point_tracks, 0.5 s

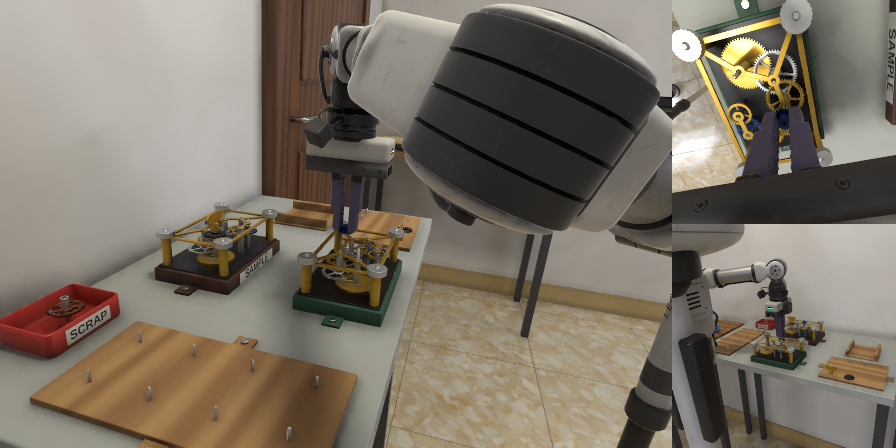R 14 -3 599, -6 94 33, -95 -15 26, 11. Base. Camera 294, 6 -94 -33
0: (350.7, 135.6, 0.559)
1: (355.2, 222.5, 0.595)
2: (334.2, 219.3, 0.603)
base: (0.000, 0.000, 0.000)

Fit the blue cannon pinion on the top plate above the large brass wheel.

0: (349.7, 137.9, 0.560)
1: (353.1, 224.5, 0.595)
2: (334.1, 221.5, 0.603)
